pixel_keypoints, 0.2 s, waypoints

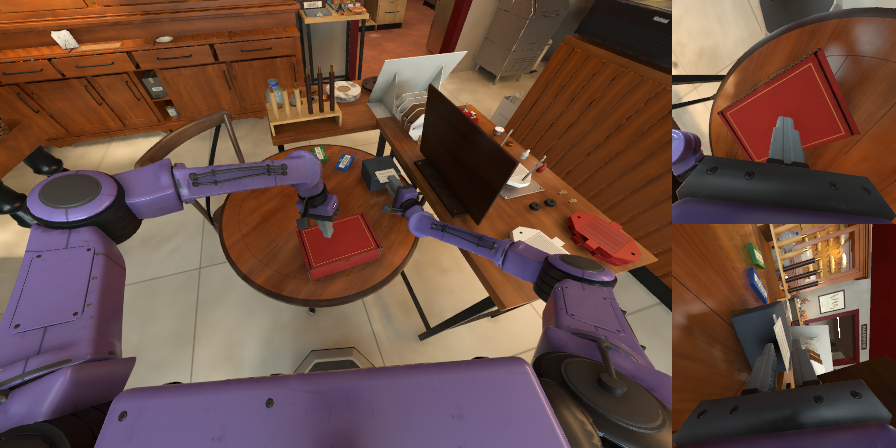R 200 -150 810, -29 -73 62, 4 -66 -75, 24. L -22 20 629, 23 66 72, -90 -14 42, 0. Base. Head -4 55. Camera 659, 0 -57 -82

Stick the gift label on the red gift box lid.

R566469527550440517553426516 L478442528486494513490497505 E500500
